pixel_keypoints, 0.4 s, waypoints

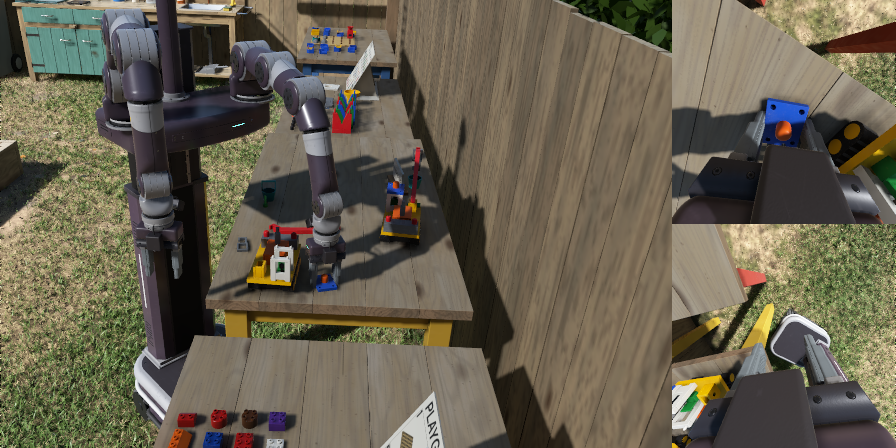R -403 108 1399, -4 89 46, -100 -7 5, 56. L -31 150 1587, -4 89 46, -96 10 -28, 51. Base. Camera 1677, 4 -89 -46

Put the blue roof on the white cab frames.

R324500500343569500315566500 L479461456467525461490523454 B500500500
